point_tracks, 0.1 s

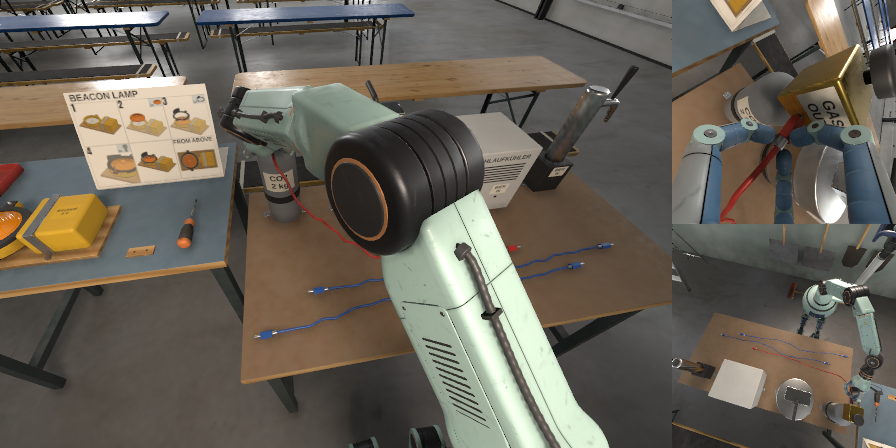R -168 -208 734, -7 -10 99, 83 -56 0, 20, tips 0 -20 133, 14 8 131, -17 10 132. Base. Head -10 48. Camera 755, 0 -67 -74
0: (261.3, 132.4, 0.614)
1: (263.4, 146.8, 0.733)
2: (276.4, 138.0, 0.734)
3: (0.000, -0.020, 0.133)
4: (0.014, 0.008, 0.131)
5: (-0.017, 0.010, 0.132)
base: (0.000, 0.000, 0.000)
head: (-0.175, 0.837)

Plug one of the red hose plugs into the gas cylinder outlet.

0: (261.1, 132.4, 0.614)
1: (263.1, 146.9, 0.733)
2: (276.4, 137.9, 0.734)
3: (0.000, -0.019, 0.133)
4: (0.016, 0.009, 0.132)
5: (-0.016, 0.010, 0.132)
